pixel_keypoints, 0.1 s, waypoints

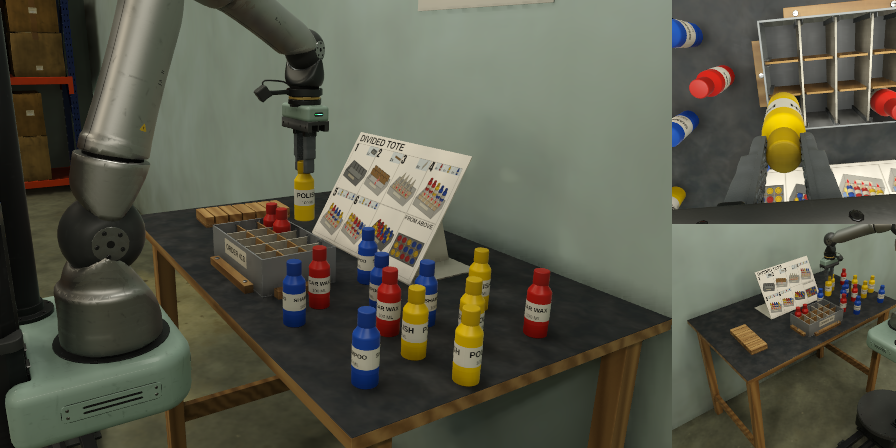R -63 -117 1197, -1 96 28, -52 -25 82, 25. Base. Camera 482, 1 -96 -28

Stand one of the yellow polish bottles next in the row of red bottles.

R462329558464415566460413548 B500500500
